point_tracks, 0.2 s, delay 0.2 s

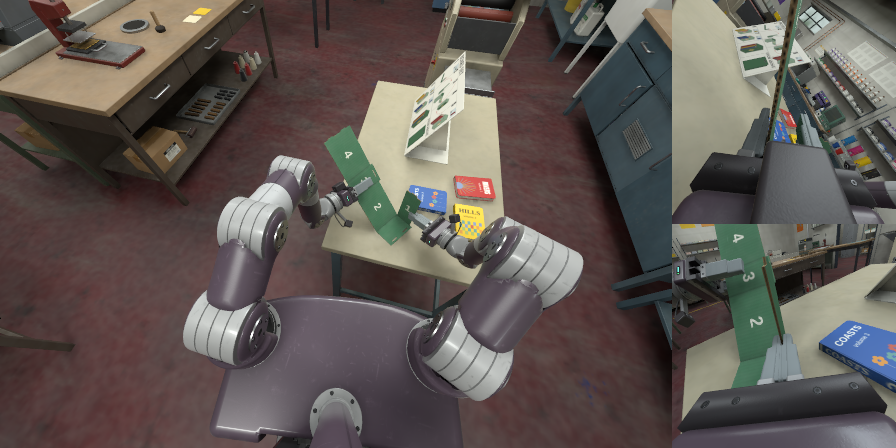R 272 -29 889, -63 -56 54, 77 -55 33, 2. L 100 -145 874, 78 -54 32, 45 12 -88, 40. Base. Camera 1627, 0 -51 -86
0: (441.1, 234.7, 0.825)
1: (409.9, 216.5, 0.885)
2: (414.0, 213.2, 0.892)
10: (336.9, 199.0, 0.835)
11: (368.6, 181.2, 0.847)
12: (359.1, 181.6, 0.900)
base: (0.000, 0.000, 0.000)

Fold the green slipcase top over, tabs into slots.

0: (442.5, 232.9, 0.829)
1: (411.9, 214.5, 0.891)
2: (415.8, 211.5, 0.898)
10: (339.7, 197.0, 0.840)
11: (371.2, 179.3, 0.852)
12: (361.4, 179.6, 0.905)
